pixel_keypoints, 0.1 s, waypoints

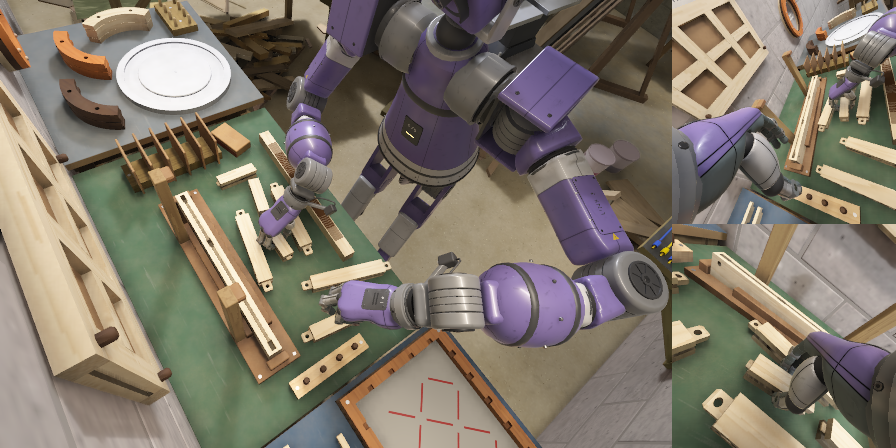R -155 42 995, -14 48 86, -80 46 -38, 24, tips 15 27 124, 23 66 125, 7 66 125, -10 43 56. L 31 157 672, -16 49 85, 96 30 0, 60, tips 15 -9 124, 23 -84 125, 6 -84 125, -10 -40 66. Base. Camera 927, 15 -50 -85

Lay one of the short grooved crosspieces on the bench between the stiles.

R441493510446521506436529512t501516495i500493499m500491496r500500500 L532594500539639500494620499t500500500i500500500m500500500r500500500 B500500500
